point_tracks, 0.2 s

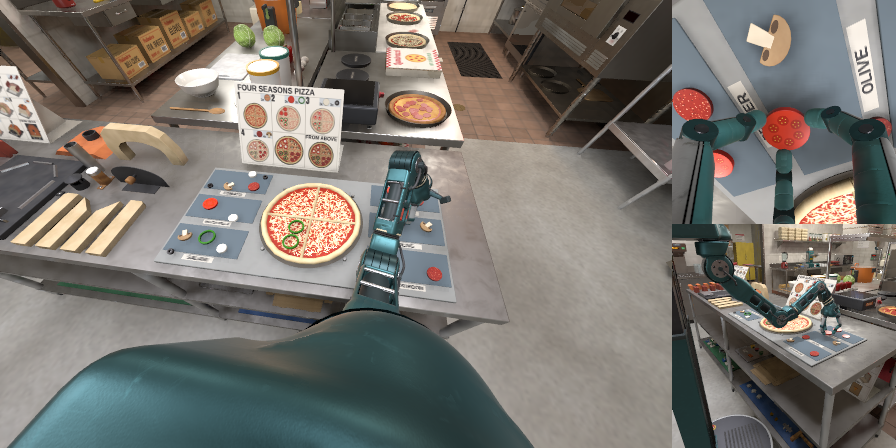R 231 -39 755, 0 57 82, -89 37 -26, 45, tips 0 -29 152, 28 16 152, -27 16 152. Base. Head 23 55. Camera 650, 0 -57 -82
0: (414.0, 186.1, 0.657)
1: (411.4, 207.8, 0.764)
2: (395.7, 214.8, 0.746)
3: (0.000, -0.029, 0.152)
4: (0.028, 0.016, 0.152)
5: (-0.027, 0.016, 0.152)
base: (0.000, 0.000, 0.000)
head: (0.402, 0.959)

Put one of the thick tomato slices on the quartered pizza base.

0: (414.9, 183.9, 0.649)
1: (410.4, 207.0, 0.754)
2: (398.1, 212.4, 0.741)
3: (0.000, -0.025, 0.151)
4: (0.023, 0.013, 0.151)
5: (-0.022, 0.012, 0.151)
